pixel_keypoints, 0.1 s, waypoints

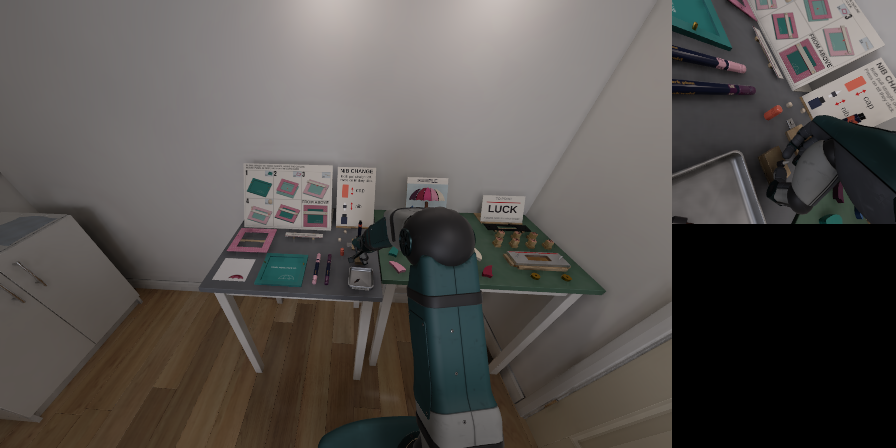R 102 141 900, 17 76 63, -32 -57 76, 7, tips 17 31 106, 18 63 108, 7 43 74. Camera 666, 0 -80 -60

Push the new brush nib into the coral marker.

R521519499525552504523548494t500504500i501491500m500500500
